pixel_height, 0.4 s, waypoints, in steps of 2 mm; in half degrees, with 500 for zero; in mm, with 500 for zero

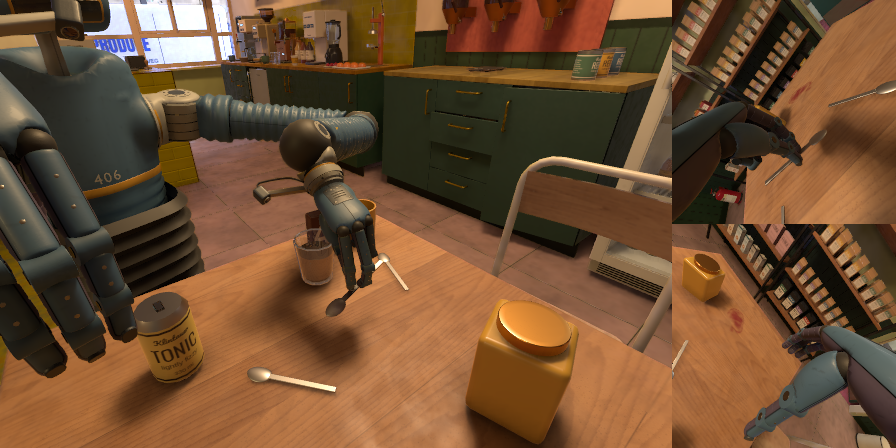R -185 134 182, 0 100 0, 76 0 -65, 116, tips 15 -27 139, 23 111 142, 6 111 142, -11 111 137. L 16 332 426, 21 96 -19, -42 26 87, 0, tips 16 -31 144, 24 -43 141, 6 -46 143, -9 -35 59. Camera 1225, -2 48 88, 100 4 0

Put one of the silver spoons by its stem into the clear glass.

R065279545500500500500 L343244469497542471500t500494500i499501500m500505497r500500500
